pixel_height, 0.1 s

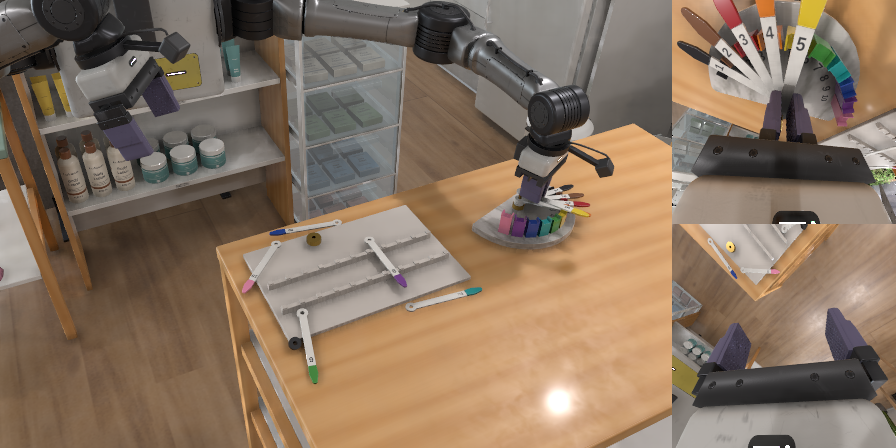R -242 432 725, 34 94 -2, -14 3 -99, 94. L 358 701 946, -2 100 7, -64 4 -77, 11. Base. Camera 768, 0 64 77, 100 0 0

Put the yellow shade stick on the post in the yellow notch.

R149125335 L532195055500500506489 B500500500
